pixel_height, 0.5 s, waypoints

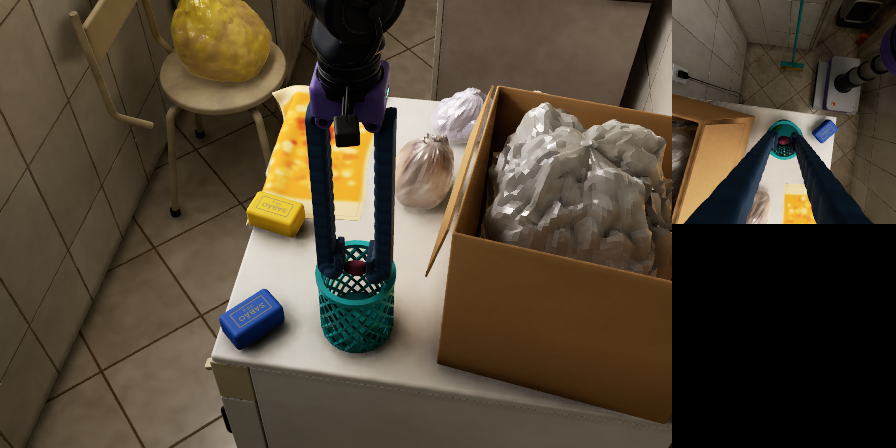R -5 804 621, 0 100 0, -99 0 17, 30. Camera 966, -3 76 65, 100 4 0

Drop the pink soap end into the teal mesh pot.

R354258162500500500515
